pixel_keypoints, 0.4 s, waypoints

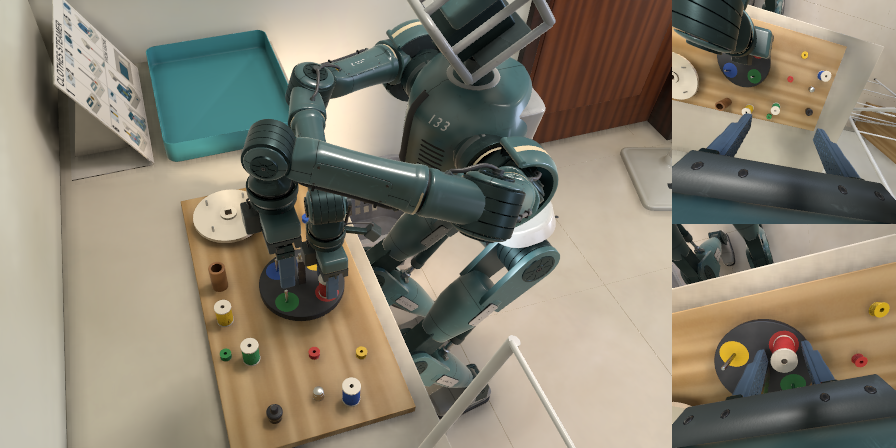R -17 110 1229, 0 68 73, 32 69 -65, 48. L -85 48 963, 0 68 74, 31 70 -64, 86. Base. Camera 1045, 0 -68 -74

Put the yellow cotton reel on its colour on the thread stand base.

R489522500485564500496604500 L437462500448570514437523486 B500500500
